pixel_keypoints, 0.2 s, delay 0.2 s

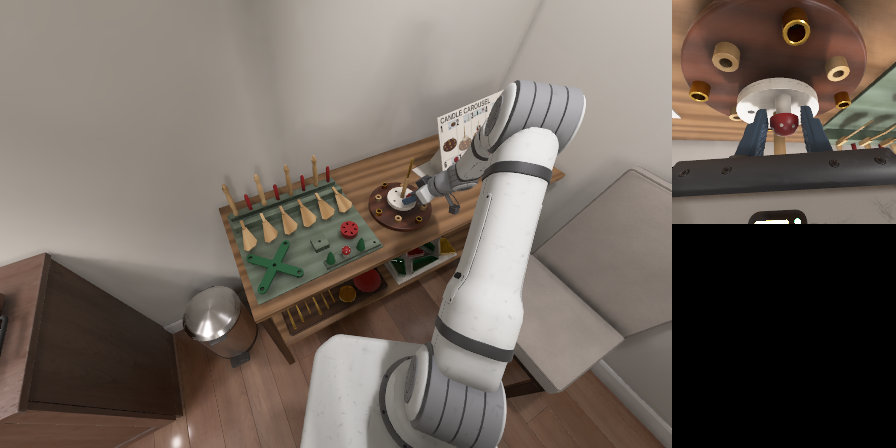R 258 -91 944, -41 18 89, -70 56 -44, 35. Camera 776, 0 -61 -79

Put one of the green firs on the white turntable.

R601441481581451486569466481
